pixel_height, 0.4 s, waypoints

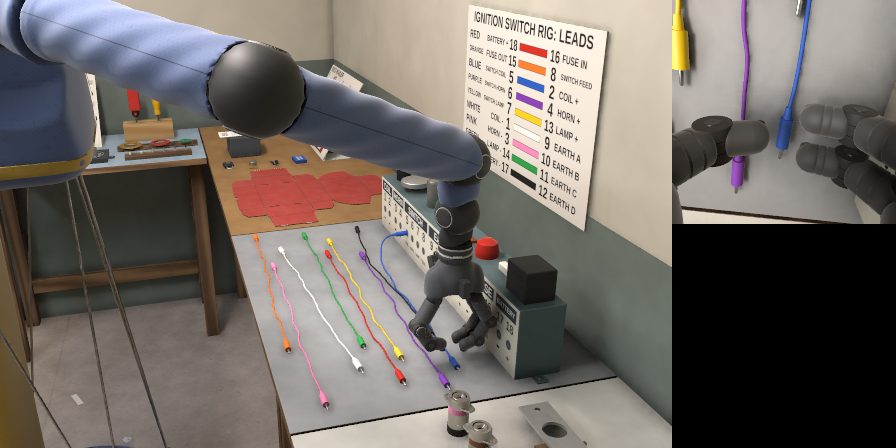R 194 704 1134, -1 100 -1, 95 1 31, 19, tips 0 -21 159, 15 20 160, -15 20 160. Base. Camera 737, -1 37 93, 100 2 0

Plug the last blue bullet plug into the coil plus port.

R450358005500511499491t500507500i500495500m500496500 B500500500
